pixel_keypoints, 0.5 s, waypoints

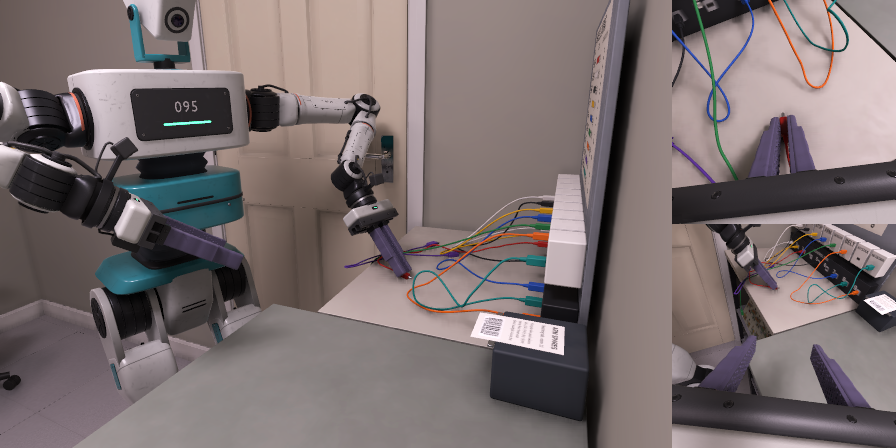R -180 45 699, 75 38 55, 51 21 -83, 80. L 150 102 984, 48 84 -24, -71 22 -67, 11. Base. Camera 1193, -4 -96 -27

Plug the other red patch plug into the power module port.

L556415488590476507592473504 B500500500
